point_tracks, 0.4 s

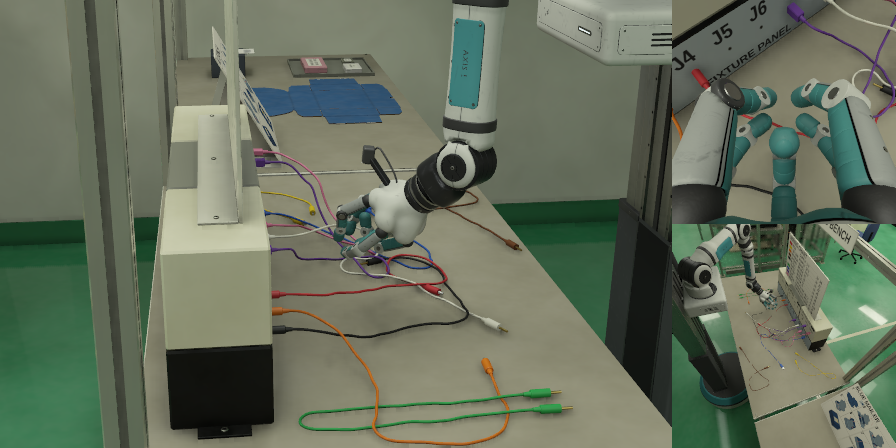R 28 30 1621, -64 47 61, 76 50 41, 28, tips 0 -25 147, 24 -8 146, 12 17 146, 13 -17 93, -20 -6 147. Base. Camera 716, 0 -94 -35
0: (403.5, 205.6, 1.547)
1: (340.9, 234.1, 1.611)
2: (363.8, 249.2, 1.631)
3: (0.000, -0.025, 0.147)
4: (0.024, -0.008, 0.146)
5: (0.012, 0.017, 0.146)
6: (0.013, -0.017, 0.093)
7: (-0.020, -0.006, 0.147)
base: (0.000, 0.000, 0.000)

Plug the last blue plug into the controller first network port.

0: (406.0, 190.5, 1.585)
1: (361.7, 211.5, 1.683)
2: (384.4, 229.7, 1.687)
6: (0.013, -0.017, 0.094)
